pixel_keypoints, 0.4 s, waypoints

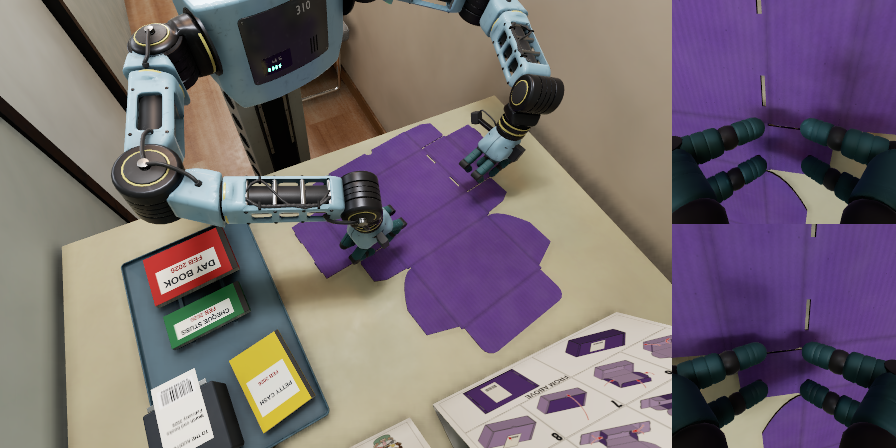R 84 38 738, 21 35 91, 80 -60 5, 25, tips 19 -20 109, 19 21 109, -19 21 109, -19 -21 109. L 336 -115 811, -16 57 81, 82 -38 43, 26, tips 19 20 109, 19 -22 110, -19 -22 110, -19 23 110. Base. Camera 706, -3 -47 -88

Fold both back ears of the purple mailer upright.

R523529487530555491541543486t500506497i500492496m500492496r500508496 L685374513656430502649435507t500492495i500513492m500513492r500486492 B500501500
